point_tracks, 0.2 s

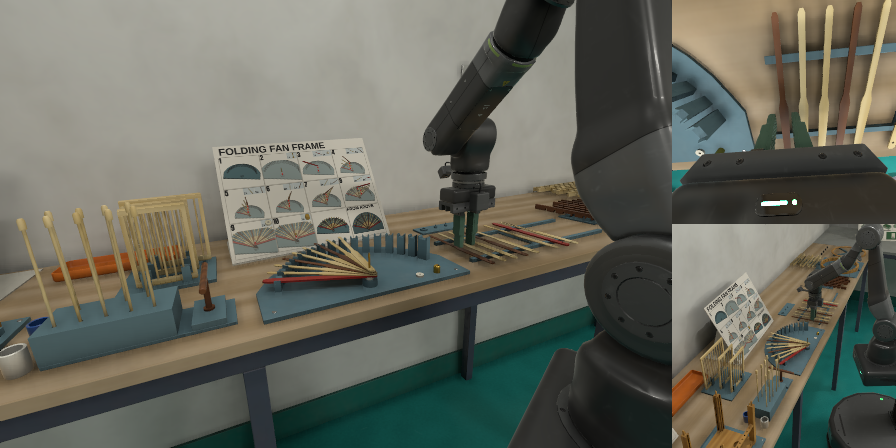R 288 36 701, 5 96 27, 94 -14 32, 21. Base. Camera 266, -6 -96 -27
0: (467.0, 185.9, 0.669)
1: (456.1, 240.7, 0.695)
2: (471.0, 237.8, 0.708)
base: (0.000, 0.000, 0.000)

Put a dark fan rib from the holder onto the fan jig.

0: (467.1, 189.8, 0.671)
1: (456.3, 244.3, 0.697)
2: (471.1, 241.3, 0.710)
